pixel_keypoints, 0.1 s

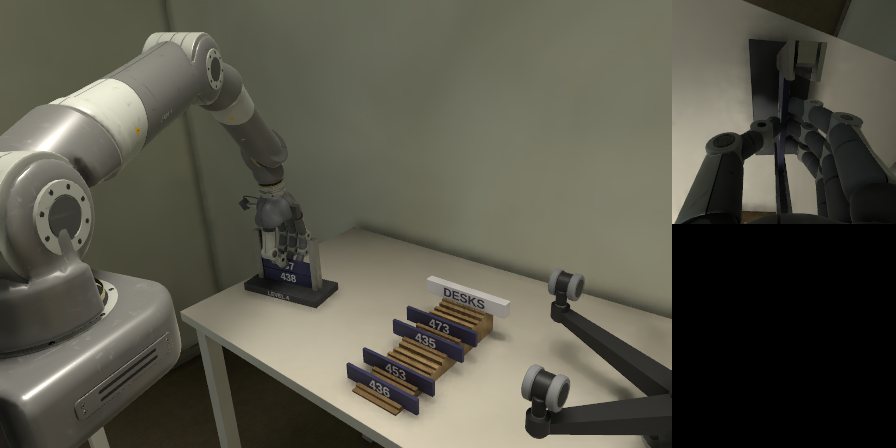R -122 83 1317, 13 88 46, 51 -46 73, 1, tips 0 -14 174, 30 11 177, 0 11 177, -30 10 177. Base. Camera 652, -8 -92 -38

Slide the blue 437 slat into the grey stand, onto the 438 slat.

R441486501448553503451549499t500504498i500498499m500498499r500498499 B500500500
